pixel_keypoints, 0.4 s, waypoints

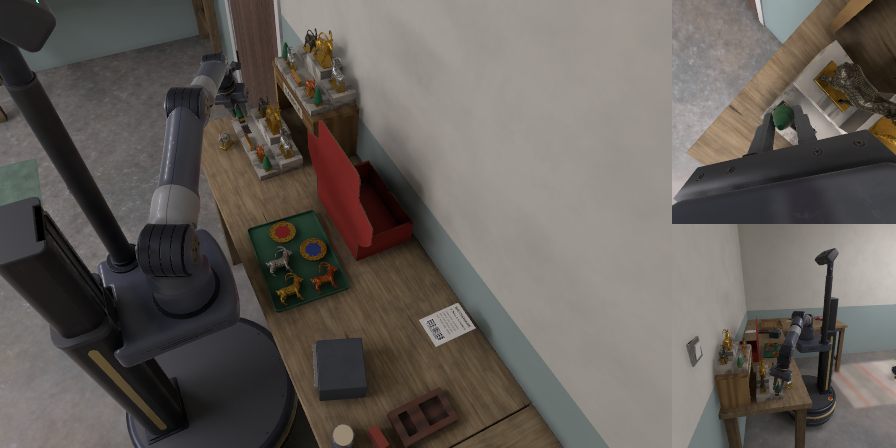R -331 -381 1660, 15 45 88, 99 -3 -15, 29. Base. Camera 1147, 2 -61 -79

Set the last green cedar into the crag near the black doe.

R391299503401336502406335504 B500500500
